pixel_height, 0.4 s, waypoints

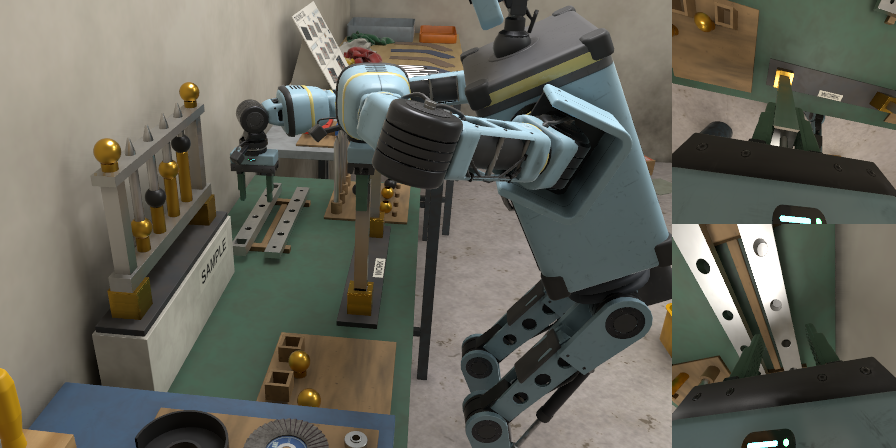R -199 645 1490, 0 100 1, -99 0 14, 58. L 51 477 1082, -1 100 0, 13 0 99, 25. Base. Camera 718, 0 44 90, 100 0 0

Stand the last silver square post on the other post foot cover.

R255195073 L361204232500500500475 B500500500
